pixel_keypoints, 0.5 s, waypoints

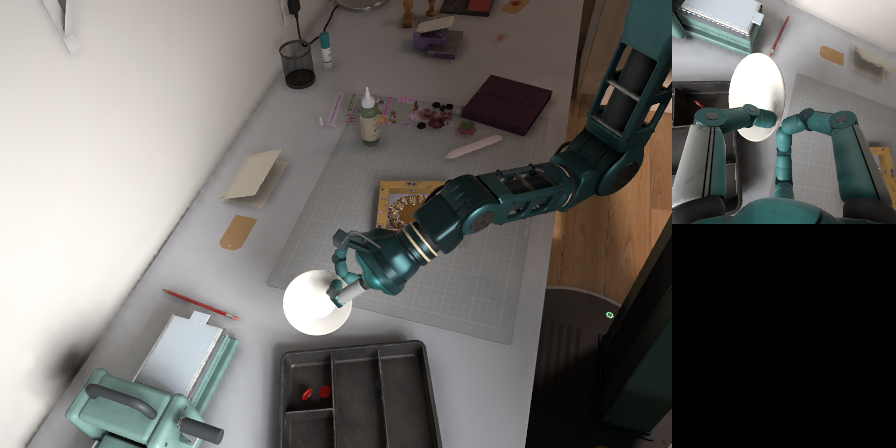R 5 86 864, -61 30 74, 47 -62 63, 5, tips 0 -18 138, 6 3 134, -7 4 134. Camera 1596, -11 -65 -75

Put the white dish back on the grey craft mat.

R554460638509529600516526598t500517488i483490484m512493487
